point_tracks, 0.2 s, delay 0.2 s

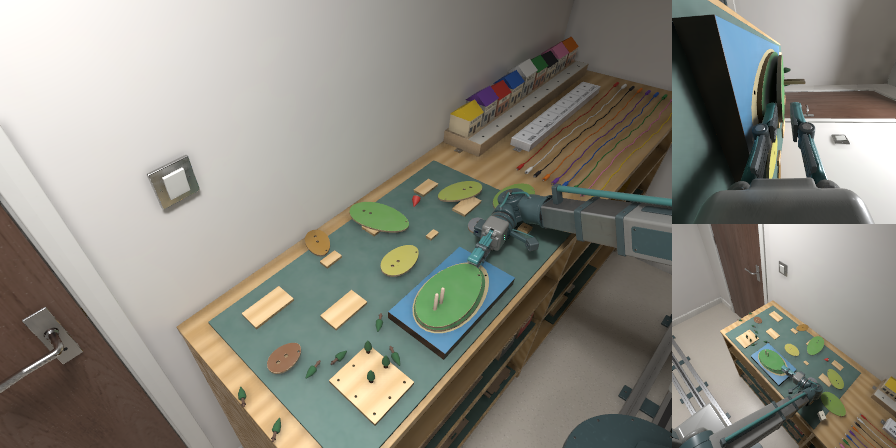R 332 91 1055, -62 61 -49, -13 -69 -71, 16. Base. Camera 1696, -7 -73 -68
0: (495.1, 229.8, 1.114)
1: (472.5, 265.6, 1.068)
2: (474.0, 256.1, 1.042)
base: (0.000, 0.000, 0.000)

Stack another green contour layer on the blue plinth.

0: (496.0, 224.7, 1.099)
1: (473.0, 263.7, 1.065)
2: (473.7, 255.5, 1.037)
